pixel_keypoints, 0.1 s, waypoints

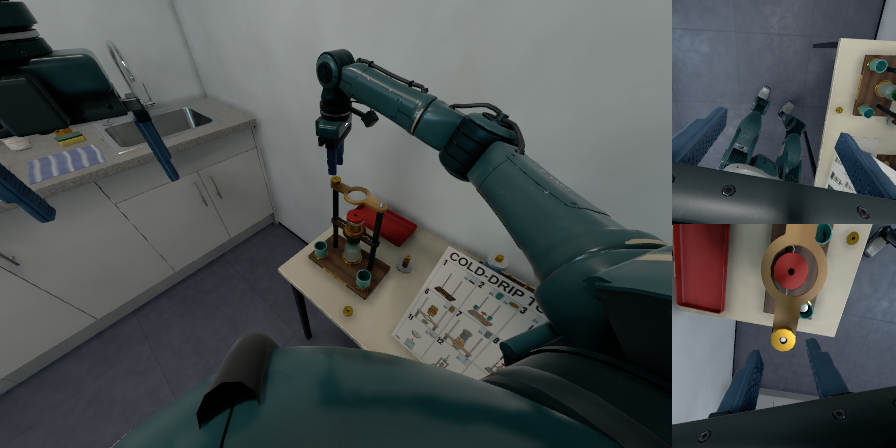R 0 -154 585, 0 71 71, -31 67 -67, 44. L -258 -42 257, 0 71 71, 79 -44 43, 110. Base. Head -18 45. Camera 665, 0 -71 -71

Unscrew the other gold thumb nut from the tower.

R499364555503420546495438549 L166253501338416500199478501 B500500500 E495497
